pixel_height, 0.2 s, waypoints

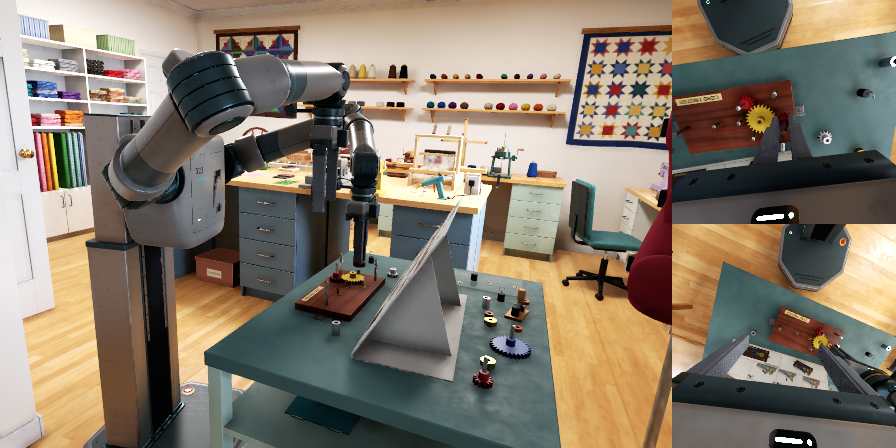R -17 175 933, 0 100 0, 18 0 98, 128. L 82 369 1122, 0 100 0, 39 0 92, 17. Base. Camera 442, 1 24 97, 100 -4 0

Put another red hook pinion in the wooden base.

R324200266 L358258070500501500483 B500500500
